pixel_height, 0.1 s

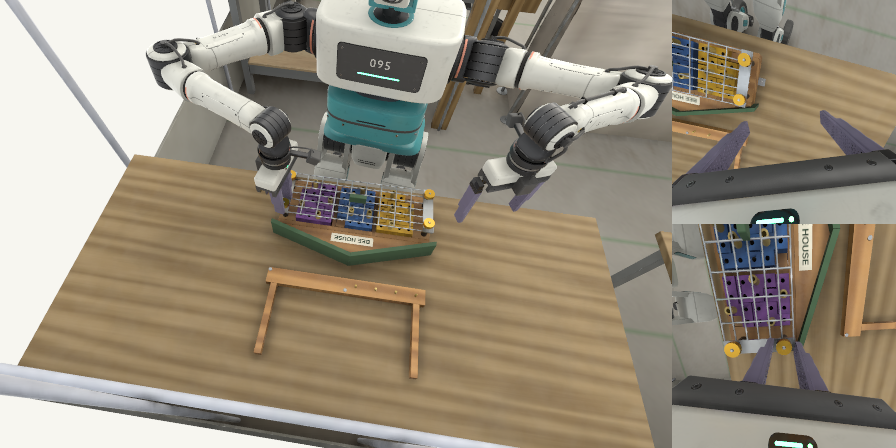R -105 771 509, 1 100 0, -34 0 -94, 37. L 372 685 440, 0 100 0, 97 0 24, 128. Base. Camera 878, 3 87 50, 100 -4 0

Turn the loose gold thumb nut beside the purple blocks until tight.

R282200113 L487209194 B500500500
